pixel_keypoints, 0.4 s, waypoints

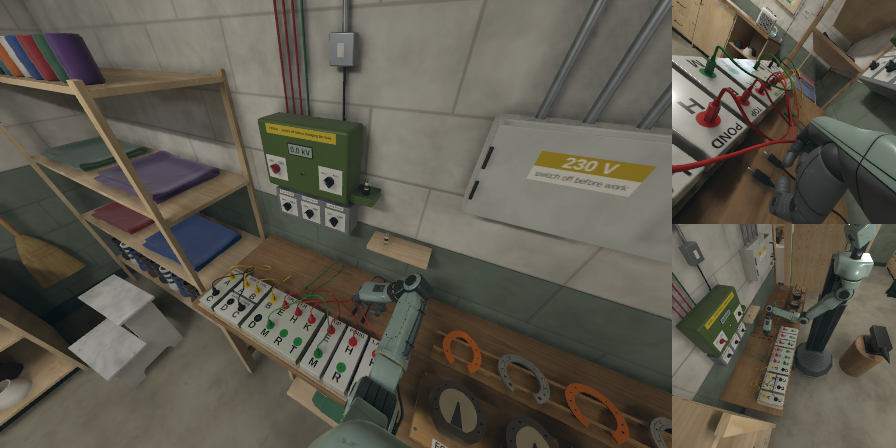R 117 333 870, -8 74 67, -88 -37 30, 7, tips 22 38 129, 24 75 131, 8 53 89, -14 48 80. Base. Head -62 38. Camera 839, 0 -79 -62

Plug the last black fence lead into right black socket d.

R533616519528640518525638514t499499500i500500500m500500500r500500500 B500500500
